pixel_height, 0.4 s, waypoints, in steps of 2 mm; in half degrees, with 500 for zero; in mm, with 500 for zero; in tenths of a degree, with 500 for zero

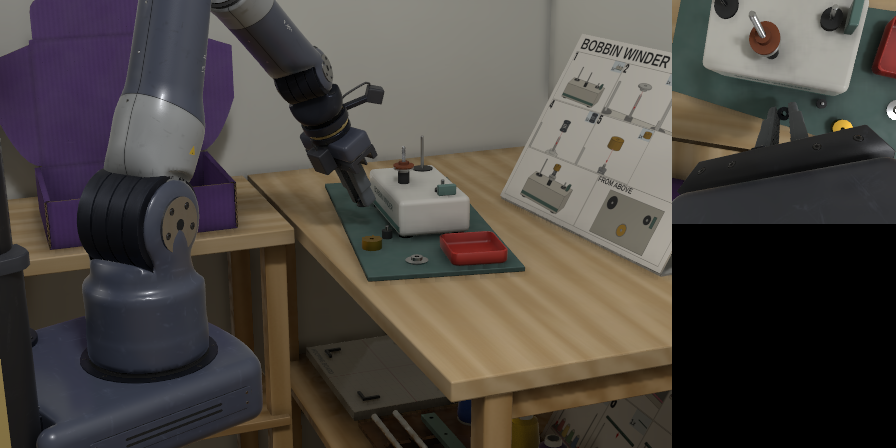R 29 474 1632, 36 88 30, 62 1 -78, 16. Base. Camera 1337, -1 30 95, 100 2 0

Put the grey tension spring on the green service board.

R361207421500500500484 B500500500
